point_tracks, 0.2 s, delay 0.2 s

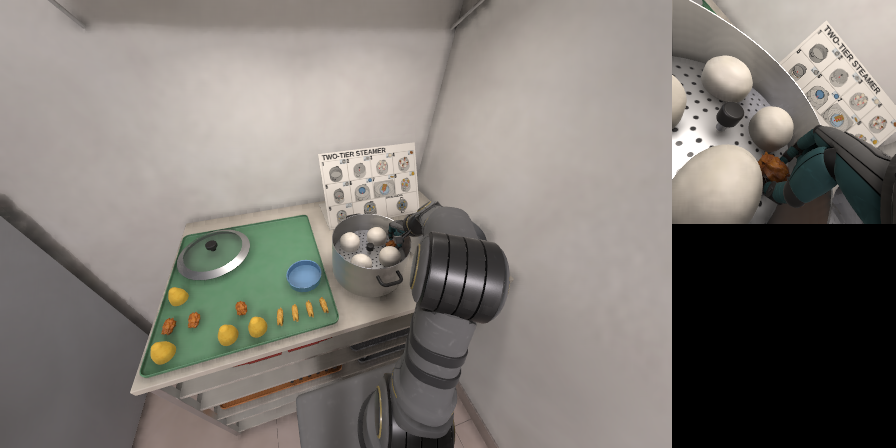R 192 63 741, 0 76 65, -30 -62 73, 14, tips 13 20 105, 13 57 106, 6 37 56. Base. Camera 617, 0 -76 -65
0: (399.8, 213.5, 0.663)
1: (395.7, 245.6, 0.729)
2: (390.7, 238.6, 0.753)
3: (0.013, 0.020, 0.105)
4: (0.013, 0.057, 0.106)
5: (0.006, 0.037, 0.056)
base: (0.000, 0.000, 0.000)

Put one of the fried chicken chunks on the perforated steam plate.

0: (399.6, 214.8, 0.666)
1: (395.8, 247.1, 0.730)
2: (390.3, 239.4, 0.757)
3: (0.013, 0.018, 0.105)
4: (0.013, 0.060, 0.106)
5: (0.005, 0.037, 0.056)
